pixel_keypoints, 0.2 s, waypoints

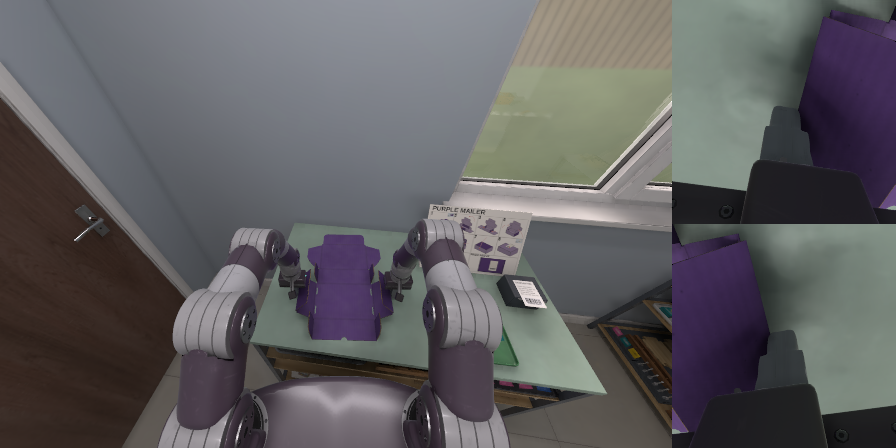R 228 278 891, 1 72 69, 100 1 -2, 0. L -161 273 898, -1 73 69, 100 2 0, 0. Base. Camera 882, 0 -73 -69

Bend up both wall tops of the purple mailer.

R557574490548600491556601491 L459571490466598491461598491 B500500500
